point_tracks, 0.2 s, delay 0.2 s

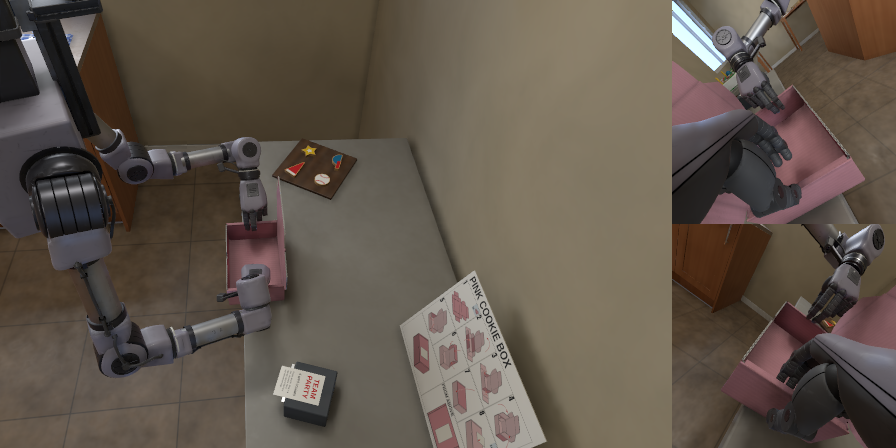R -243 190 1379, -9 59 81, -11 -81 58, 31, tips 15 23 124, 23 70 125, 5 70 126, -11 40 66, -27 37 60. L -267 -8 1493, -5 68 73, -21 -72 66, 31, tips 15 -24 124, 23 -70 125, 5 -70 125, -11 -40 66, -27 -37 60. Base. Camera 1252, 8 -64 -76
0: (247.5, 268.2, 1.282)
1: (249.9, 297.8, 1.364)
2: (249.8, 281.7, 1.394)
3: (0.015, 0.023, 0.124)
4: (0.023, 0.070, 0.125)
5: (0.005, 0.070, 0.126)
6: (-0.011, 0.040, 0.066)
7: (-0.027, 0.037, 0.060)
10: (245.6, 192.0, 1.406)
11: (248.1, 214.5, 1.510)
12: (249.6, 226.3, 1.477)
13: (0.015, -0.024, 0.124)
14: (0.023, -0.070, 0.125)
15: (0.005, -0.070, 0.125)
16: (-0.011, -0.040, 0.066)
17: (-0.027, -0.037, 0.060)
base: (0.000, 0.000, 0.000)

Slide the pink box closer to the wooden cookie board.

0: (247.4, 268.4, 1.283)
1: (249.9, 298.0, 1.364)
2: (249.8, 282.0, 1.394)
5: (0.005, 0.069, 0.125)
10: (244.9, 196.9, 1.441)
11: (246.8, 218.9, 1.545)
12: (248.0, 230.5, 1.511)
14: (0.022, -0.070, 0.125)
16: (-0.011, -0.040, 0.067)
